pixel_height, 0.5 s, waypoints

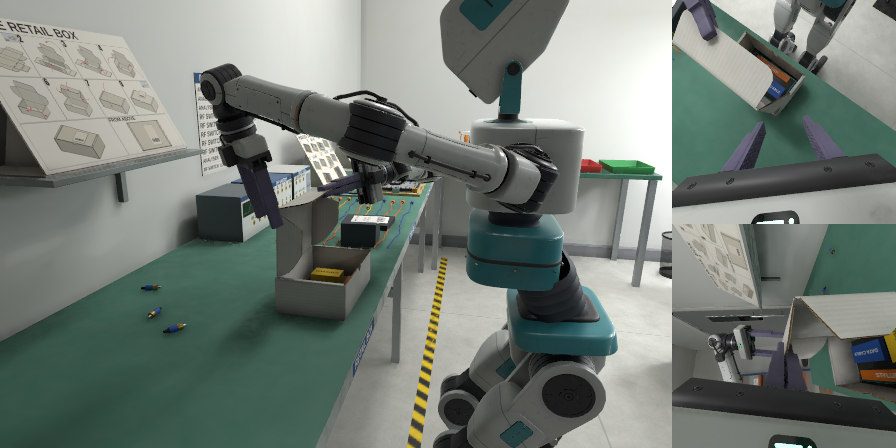R -28 219 1091, -73 11 -67, 19 98 -6, 2. L -136 231 910, 24 96 17, 49 4 -87, 70. Base. Camera 461, 0 26 96, 100 1 0

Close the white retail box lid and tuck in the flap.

R323199220513500543498 L272225203500498497500 B500500500
